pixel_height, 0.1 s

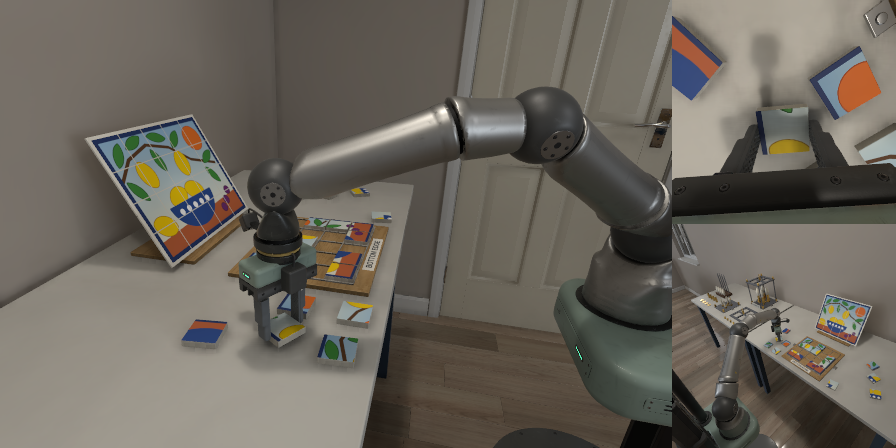R -77 389 530, 0 100 0, 71 0 70, 53. Base. Camera 415, 1 38 92, 100 -2 0

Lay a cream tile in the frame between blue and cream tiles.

R282305050500497500487 B500500500
